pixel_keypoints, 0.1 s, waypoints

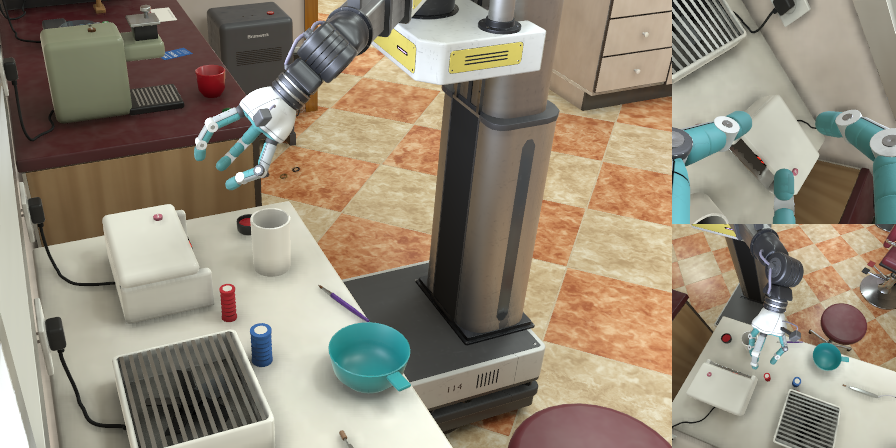R -185 -93 1290, -70 70 16, -60 -69 39, 58, tips 0 -37 147, 31 19 147, -32 18 147. Camera 929, 1 -84 -54

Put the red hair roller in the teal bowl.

R437366518399470516372419517t500500500i500500500m500501500
